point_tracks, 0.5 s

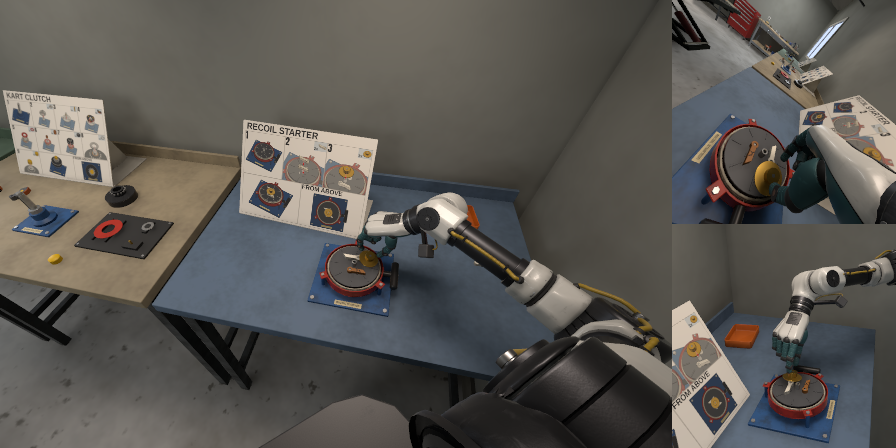R 91 67 752, -18 62 76, -93 -36 7, 20, tips 15 22 124, 15 72 126, 7 44 74, -10 40 66, -21 39 59. Base. Camera 690, 0 -69 -72
0: (384.7, 219.8, 0.661)
1: (377.6, 252.0, 0.751)
2: (362.9, 246.3, 0.754)
3: (0.015, 0.022, 0.124)
4: (0.015, 0.072, 0.126)
5: (0.007, 0.044, 0.074)
6: (-0.010, 0.040, 0.066)
7: (-0.021, 0.039, 0.059)
base: (0.000, 0.000, 0.000)

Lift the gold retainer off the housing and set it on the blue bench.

0: (384.6, 225.4, 0.673)
1: (376.5, 256.1, 0.764)
2: (362.3, 250.4, 0.766)
3: (0.015, 0.025, 0.124)
4: (0.015, 0.069, 0.126)
6: (-0.010, 0.040, 0.067)
7: (-0.021, 0.039, 0.060)
